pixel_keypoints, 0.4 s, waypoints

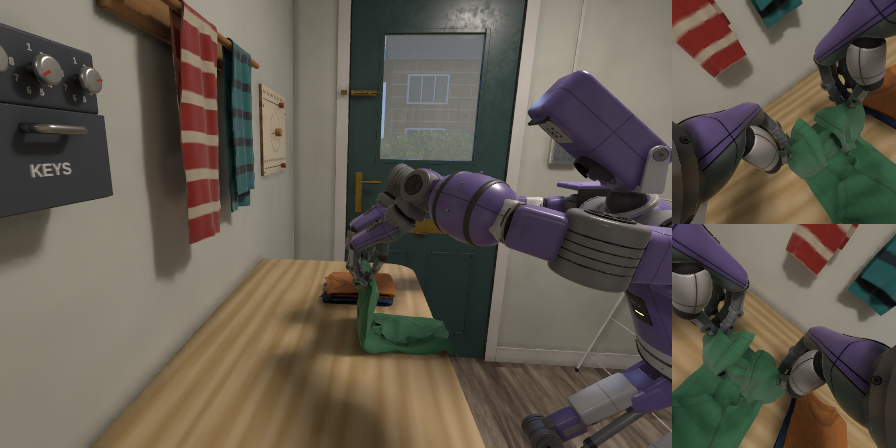R 72 87 894, -1 99 15, -100 0 -8, 0, tips 15 44 122, 20 59 126, 3 57 125, -13 52 121. L 69 115 768, 0 96 27, 98 6 -19, 0, tips 17 -45 121, 23 -56 125, 4 -54 124, -13 -51 122. Base. Camera 449, 2 -98 -21

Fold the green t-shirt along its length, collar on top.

R516478502519549502511549502t503521490i500483493m501493497r500500500 L518497502523577501511576503t501480490i497516493m500506497r500500500 B471500500
